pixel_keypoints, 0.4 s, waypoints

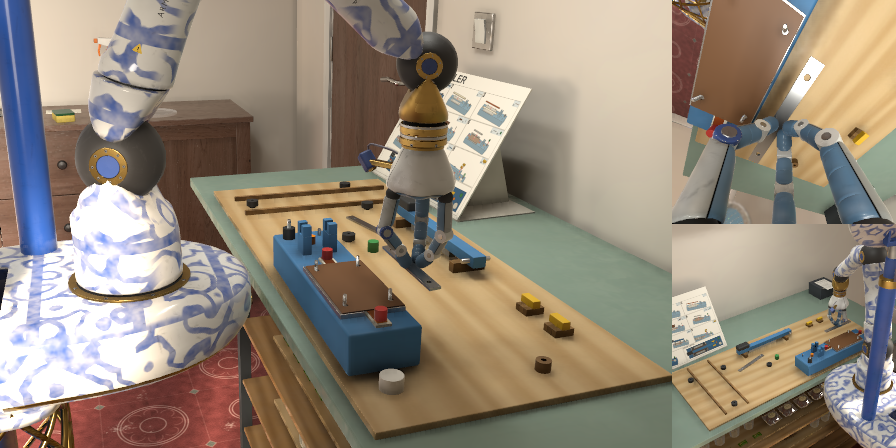R 108 43 964, -1 95 32, 95 -9 30, 3, tips 0 -16 147, 6 3 146, -5 3 146. Base. Camera 470, 2 -95 -32

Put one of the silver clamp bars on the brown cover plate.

R549412515538543515551541514t500511494i486492490m515491490 B500500500
